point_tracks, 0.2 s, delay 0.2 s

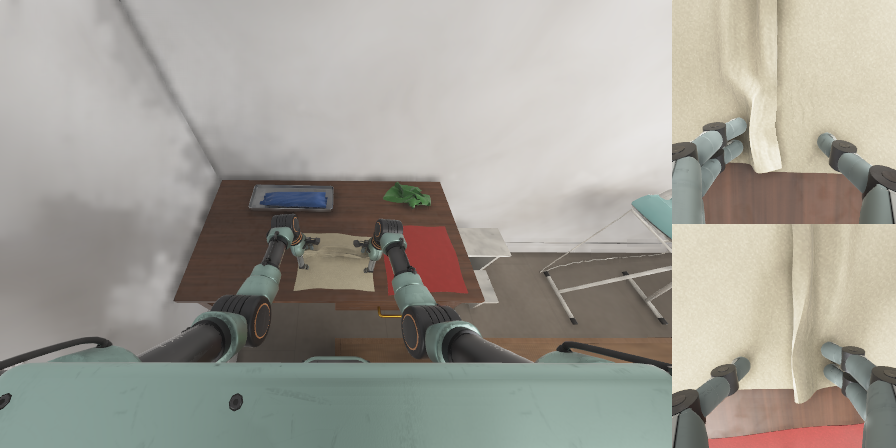R 120 145 891, -18 53 83, 6 -83 55, 68, tips 0 -41 146, 12 43 148, -12 46 147. L -114 132 895, 19 55 81, -4 83 -55, 68, tips 0 40 146, 12 -43 148, -12 -47 147. Base. Head 0 55. Camera 1630, 2 -57 -82
0: (375.2, 245.8, 0.792)
1: (365.4, 269.8, 0.867)
2: (365.0, 249.4, 0.915)
3: (0.000, -0.041, 0.146)
4: (0.012, 0.043, 0.148)
5: (-0.012, 0.046, 0.147)
10: (296.4, 241.7, 0.797)
11: (305.1, 266.5, 0.871)
12: (307.6, 246.2, 0.920)
13: (0.000, 0.040, 0.146)
14: (0.012, -0.043, 0.148)
15: (-0.012, -0.047, 0.147)
base: (0.000, 0.000, 0.000)
head: (0.001, 0.959)

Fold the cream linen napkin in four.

0: (375.1, 246.7, 0.793)
1: (365.2, 269.9, 0.870)
2: (364.9, 250.6, 0.915)
3: (0.000, -0.041, 0.145)
4: (0.012, 0.042, 0.147)
5: (-0.012, 0.042, 0.146)
10: (296.4, 242.5, 0.798)
11: (305.3, 265.9, 0.875)
12: (307.5, 248.2, 0.917)
13: (0.000, 0.039, 0.145)
14: (0.012, -0.039, 0.147)
15: (-0.012, -0.040, 0.147)
head: (0.002, 0.959)
